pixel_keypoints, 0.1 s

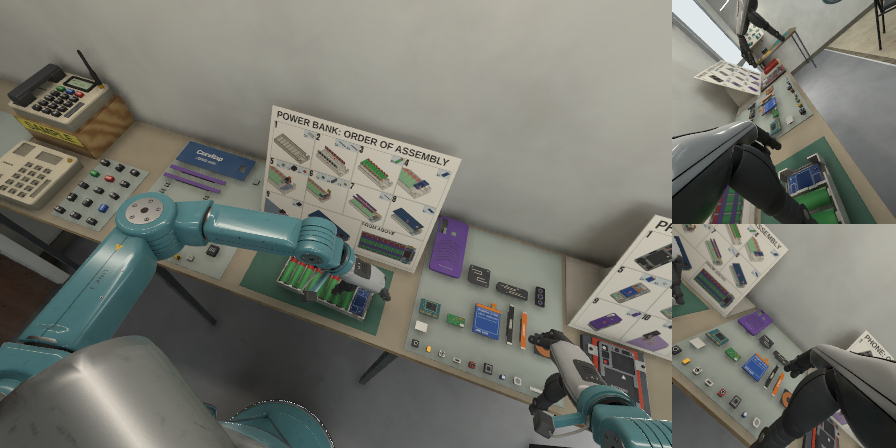R 351 261 579, -5 51 86, 33 -80 50, 96, tips 15 -12 123, 21 106 124, 4 106 125. L 57 157 735, -5 52 86, -99 -12 2, 72, tips 15 12 123, 15 -106 124, 6 -44 74. Base. Camera 1620, 5 -52 -86

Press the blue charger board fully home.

Rt500500500 L530579493500611486544607501t500500500i500500500m500500500 B500500500
